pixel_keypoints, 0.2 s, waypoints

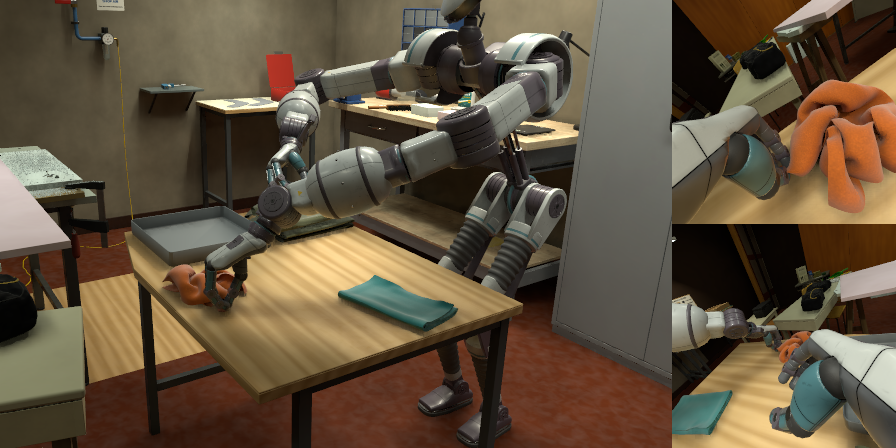R -105 -94 1790, 46 81 -37, -78 17 -61, 40, tips 21 28 153, 30 88 154, 6 88 154. L -254 176 1482, -8 95 29, 87 -8 49, 0, tips 19 -54 150, 30 -69 154, 6 -63 151. Base. Camera 1372, 3 -95 -31

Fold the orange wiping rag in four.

R443399499471446501452452498t500500500i500500499m500500500 L391539500394612500385613500t505478490i498518492m500504499 B500500500
